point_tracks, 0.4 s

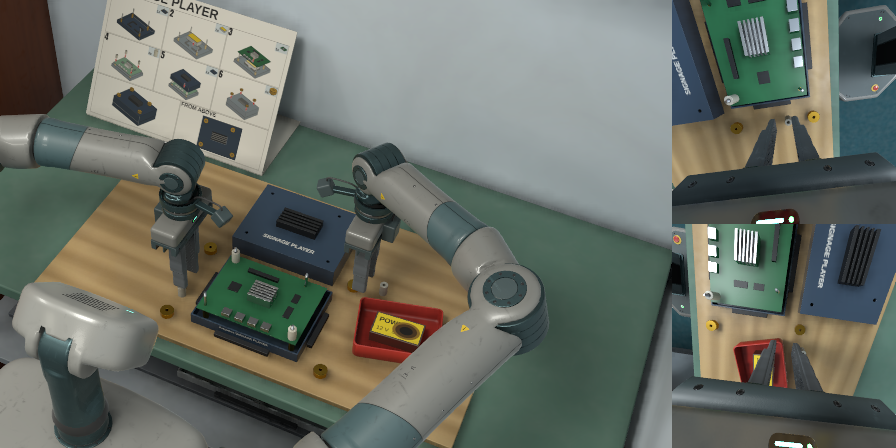R 49 94 1747, -8 69 72, 39 -64 66, 29. L -266 87 1763, -7 69 72, -39 65 -65, 29. Base. Camera 2214, 7 -69 -72
0: (369.8, 229.1, 1.661)
1: (357.7, 285.6, 1.731)
2: (367.9, 266.9, 1.763)
10: (181.8, 225.7, 1.676)
11: (178.2, 281.5, 1.747)
12: (191.7, 262.7, 1.779)
base: (0.000, 0.000, 0.000)

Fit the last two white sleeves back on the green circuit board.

0: (391.6, 229.8, 1.712)
1: (379.5, 284.4, 1.782)
2: (389.1, 266.0, 1.814)
10: (176.6, 230.9, 1.678)
11: (173.0, 286.5, 1.749)
12: (186.5, 267.7, 1.781)
